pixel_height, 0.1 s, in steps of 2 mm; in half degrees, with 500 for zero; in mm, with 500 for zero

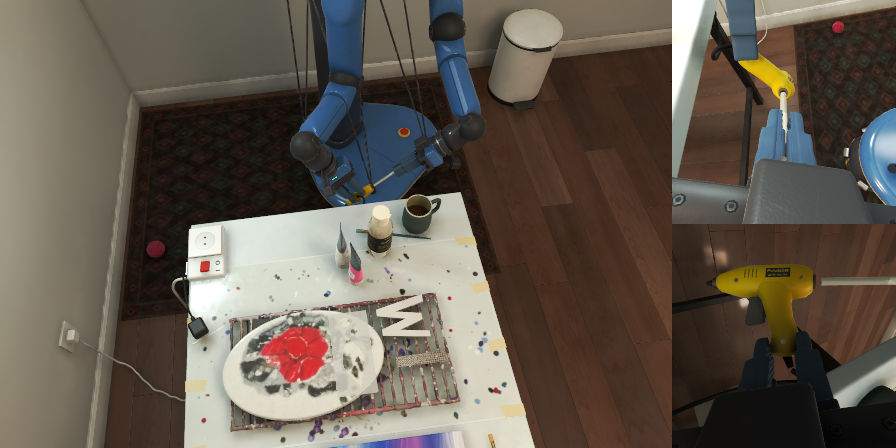R 0 1176 783, 55 83 -10, 81 -49 32, 22. L 121 1155 846, -81 56 -17, 3 32 95, 5. Camera 1886, -4 86 50, 100 5 0

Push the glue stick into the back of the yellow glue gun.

R355193355500500500479 L398168366500500500495
